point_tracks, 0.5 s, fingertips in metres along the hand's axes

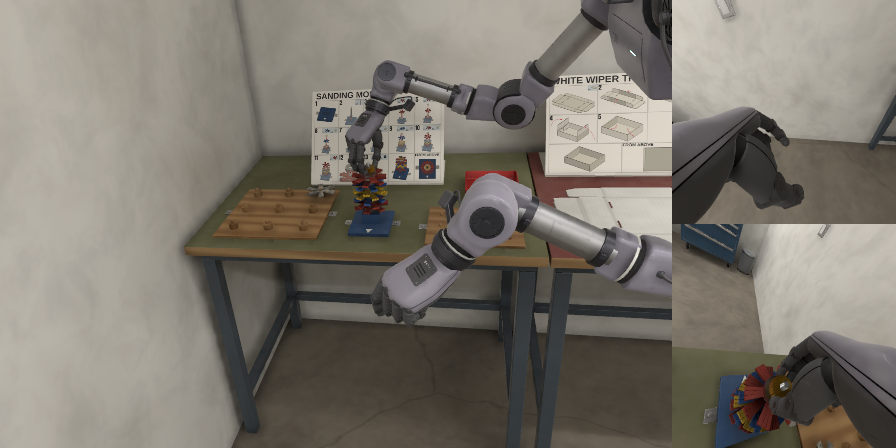R 85 -150 1410, 11 87 48, -75 39 -54, 26, tips 15 26 124, 22 67 125, 5 67 125, -11 40 61, -27 38 56. L 107 132 861, 3 65 76, 94 -29 20, 36, tips 15 -11 124, 24 -82 126, 5 -43 74, -11 -40 66, -27 -38 59. Base. Camera 1494, -10 -88 -47
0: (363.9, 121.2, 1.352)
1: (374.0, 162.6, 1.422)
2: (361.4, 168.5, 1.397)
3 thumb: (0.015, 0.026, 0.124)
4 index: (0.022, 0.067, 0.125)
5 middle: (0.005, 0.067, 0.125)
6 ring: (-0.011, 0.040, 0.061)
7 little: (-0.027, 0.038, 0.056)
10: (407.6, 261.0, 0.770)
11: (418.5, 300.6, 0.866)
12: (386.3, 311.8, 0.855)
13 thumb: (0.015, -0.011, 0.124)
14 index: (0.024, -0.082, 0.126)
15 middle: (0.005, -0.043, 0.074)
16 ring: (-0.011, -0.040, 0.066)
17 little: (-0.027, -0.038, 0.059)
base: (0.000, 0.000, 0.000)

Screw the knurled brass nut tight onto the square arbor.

0: (363.4, 121.3, 1.352)
1: (372.6, 166.0, 1.403)
2: (361.3, 165.3, 1.415)
3 thumb: (0.017, 0.044, 0.119)
4 index: (0.021, 0.058, 0.123)
5 middle: (0.005, 0.058, 0.122)
6 ring: (-0.011, 0.041, 0.057)
7 little: (-0.027, 0.039, 0.053)
10: (407.5, 260.9, 0.770)
11: (418.5, 300.6, 0.867)
12: (386.1, 311.8, 0.855)
14 index: (0.023, -0.082, 0.126)
15 middle: (0.005, -0.044, 0.073)
